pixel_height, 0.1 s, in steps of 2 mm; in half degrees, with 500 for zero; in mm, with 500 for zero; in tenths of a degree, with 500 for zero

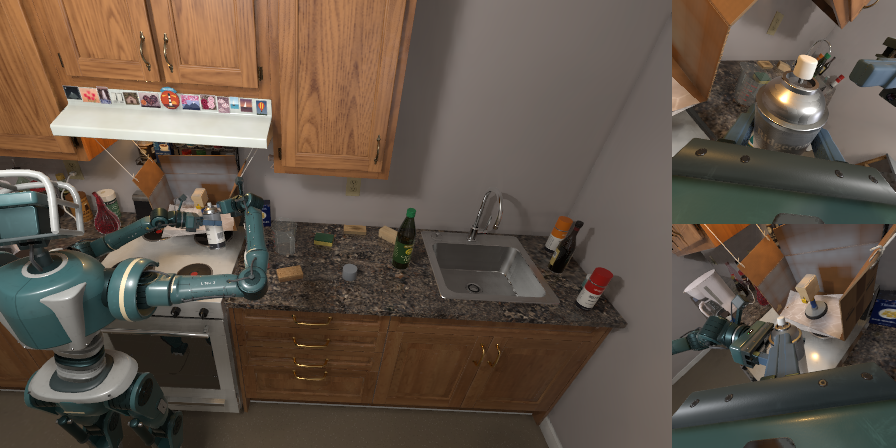R -400 749 1187, -73 42 55, 65 15 75, 0. L -432 843 1209, 88 28 38, 46 -37 -81, 66. Base. Camera 2058, 4 56 83, 100 -6 0

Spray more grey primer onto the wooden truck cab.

R219204655500500500500 L216220608500500500490
